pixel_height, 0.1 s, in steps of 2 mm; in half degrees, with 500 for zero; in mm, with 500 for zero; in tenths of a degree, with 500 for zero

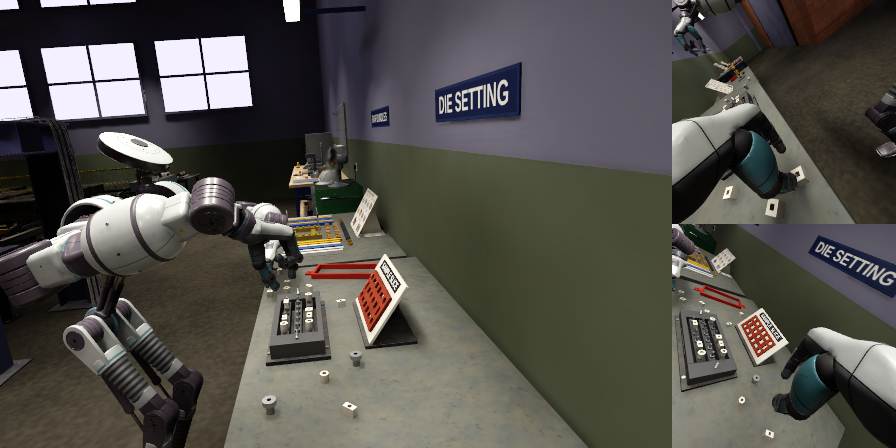R -144 314 900, 14 98 14, 69 -20 69, 16, tips 21 33 153, 23 84 155, 9 54 93. L -318 575 1614, -1 100 -5, 6 5 100, 23, tips 22 -28 153, 22 -88 155, 9 -55 93. Base. Camera 1497, -2 22 98, 100 8 0

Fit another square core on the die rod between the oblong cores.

R282276592500500500499t500500500i500500500m499500500 L268282454501500501501t500500500i499501500m500500499 B500500500
